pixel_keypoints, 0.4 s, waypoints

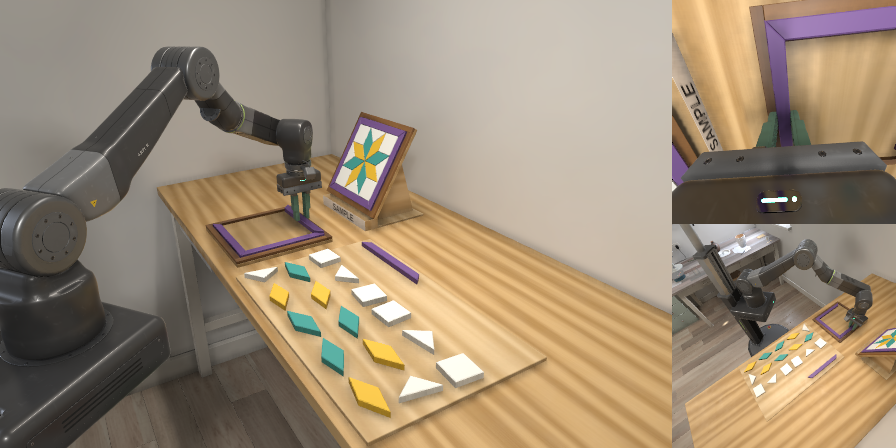R -94 -25 1427, 4 92 40, -88 22 -43, 18. Base. Camera 584, -4 -92 -40

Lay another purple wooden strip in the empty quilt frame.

R462426502468488499461490505 B500500500
